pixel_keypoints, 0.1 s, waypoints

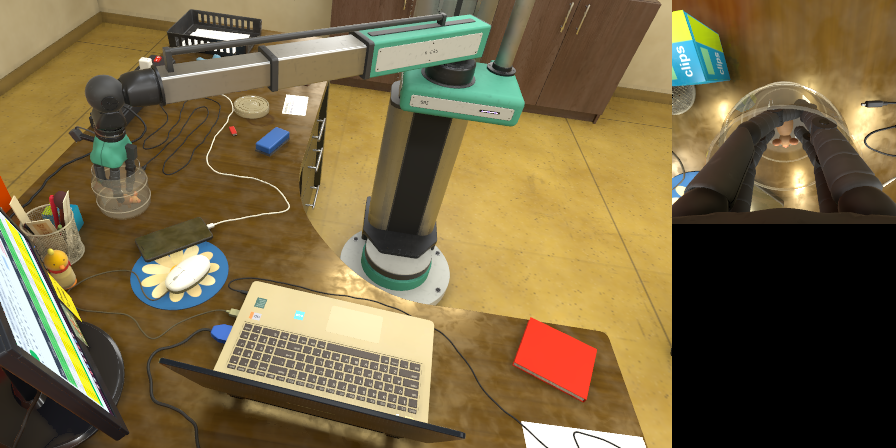R -512 -85 1096, -23 70 68, 15 -67 73, 0, tips 18 12 140, 18 20 157, -18 20 155, -18 -20 155. Camera 1536, 9 -73 -68

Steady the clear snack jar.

R277381500280448499284440499t500503498i500489498m500502500r500499500
